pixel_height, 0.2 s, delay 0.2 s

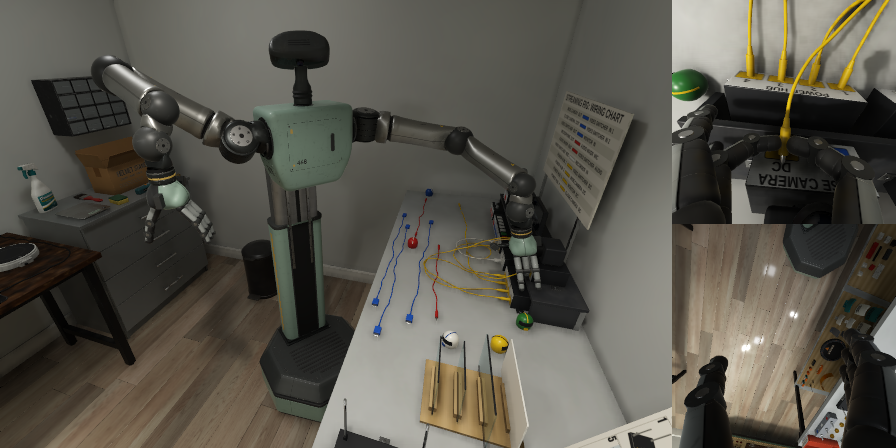R -407 397 709, 0 100 0, 100 0 9, 126, tips 0 -75 145, 23 74 147, 0 74 147, -23 74 147. L 626 664 889, 25 96 -9, 28 2 96, 4, tips 0 12 129, 23 -80 144, 0 -10 131, -23 -79 144. Base. Camera 764, -1 46 89, 100 2 0

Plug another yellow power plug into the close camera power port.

R178235366500500500500m500500500r500500500 L527271102499500500496t500479483i500501501m500533470r500501501
